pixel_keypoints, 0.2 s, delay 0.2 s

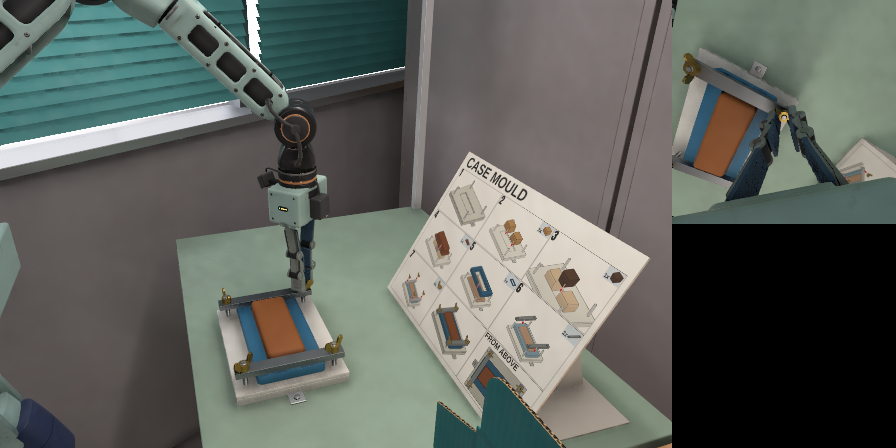R -60 95 976, 1 90 43, 47 -38 80, 14. Base. Camera 568, -1 -91 -42

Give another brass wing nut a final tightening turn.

R464488501456591490475567512 B500500500
